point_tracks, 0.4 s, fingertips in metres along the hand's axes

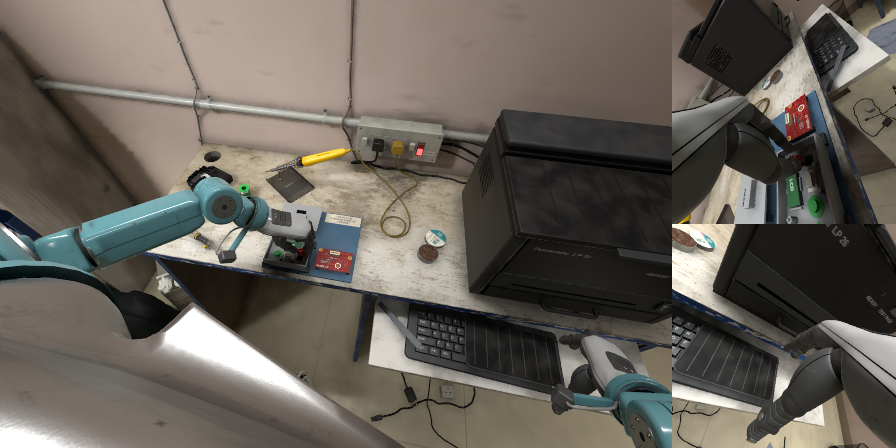R 381 247 511, 0 60 80, 52 -69 51, 96, tips 15 -12 123, 21 106 124, 4 106 125. L -82 53 682, 7 50 86, -99 16 -1, 3, tips 15 -34 124, 16 -60 126, 6 -44 74. Base. Head 31 53. Camera 626, 0 -60 -80
0: (616.7, 353.1, 0.414)
1: (558.3, 405.8, 0.481)
2: (568.2, 340.7, 0.540)
3 thumb: (0.015, -0.012, 0.123)
4 index: (0.021, 0.106, 0.124)
5 middle: (0.004, 0.106, 0.125)
10: (287.3, 219.3, 0.579)
11: (293.3, 247.7, 0.682)
12: (303.5, 246.0, 0.682)
13 thumb: (0.015, -0.034, 0.124)
14 index: (0.016, -0.060, 0.126)
15 middle: (0.006, -0.044, 0.074)
base: (0.000, 0.000, 0.000)
head: (0.548, 0.933)

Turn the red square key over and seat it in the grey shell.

10: (287.7, 220.9, 0.583)
11: (293.5, 248.9, 0.686)
12: (303.9, 247.2, 0.686)
15 middle: (0.006, -0.043, 0.073)
